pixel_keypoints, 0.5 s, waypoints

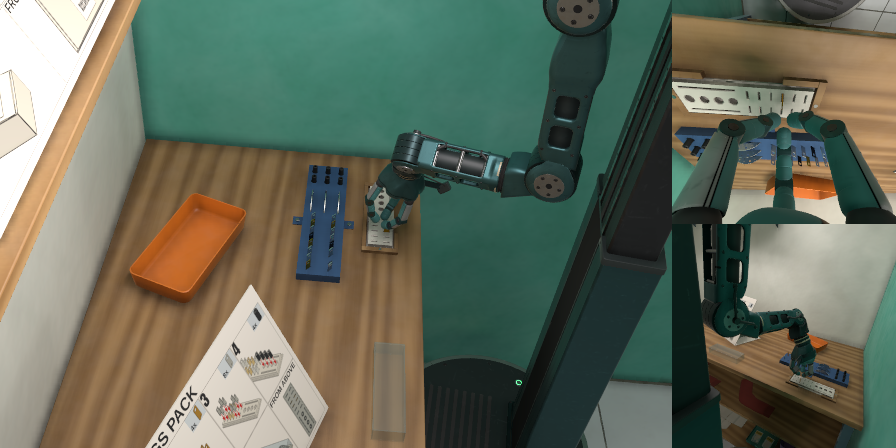R 100 -13 1787, -32 68 66, -45 51 -73, 9, tips 0 -13 152, 11 7 153, -11 6 152. Base. Camera 1292, 6 -71 -70

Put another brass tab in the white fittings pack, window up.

R498440478482502473484516471t500500500i500500500m501499499 B500500500
